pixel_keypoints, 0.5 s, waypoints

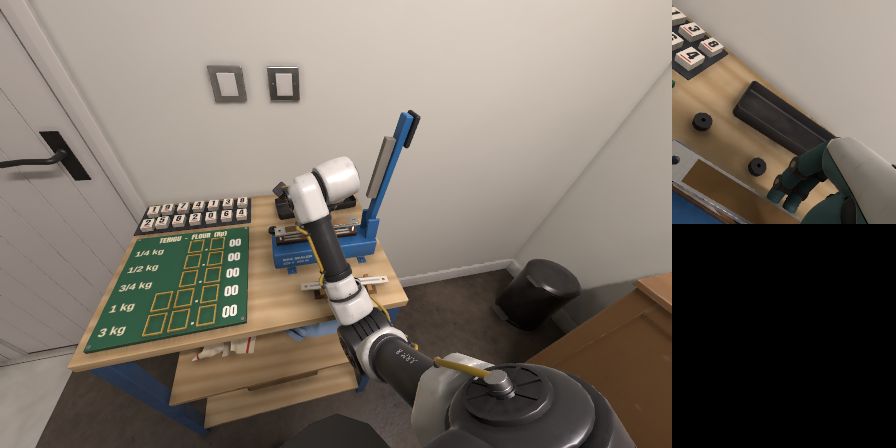R -49 -3 658, -6 74 67, -23 -66 72, 23, tips 15 24 124, 25 62 126, 6 64 125, -10 42 56, -22 41 51. Base. Head -35 37. Camera 555, 5 -74 -67

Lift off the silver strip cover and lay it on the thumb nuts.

R476435520477496526475486509t501513497i498492497m500495498r500500500l501499500 B500500500
